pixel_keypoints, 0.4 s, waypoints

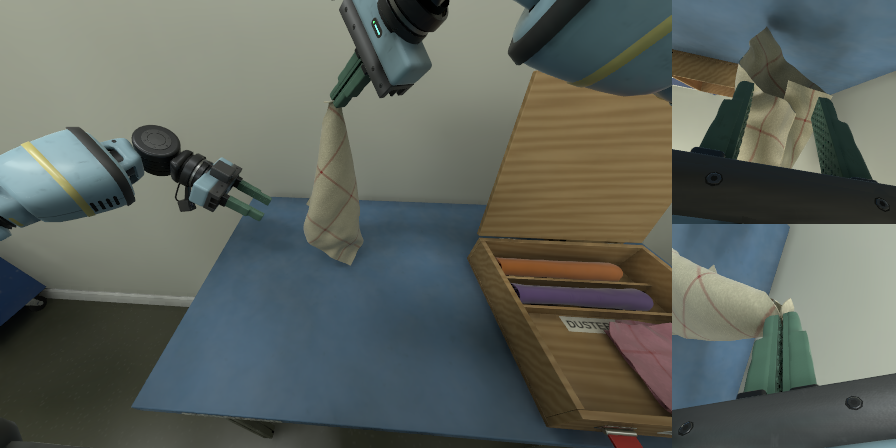R 8 -192 335, -50 20 84, -43 -90 -5, 2. L -163 -38 491, 81 47 34, 8 -66 74, 45. Base. Head 5 42. Camera 449, 0 -74 -67

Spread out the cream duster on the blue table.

R564188497507315498502299498 L371429510431457502421484503 B500500500 E500500
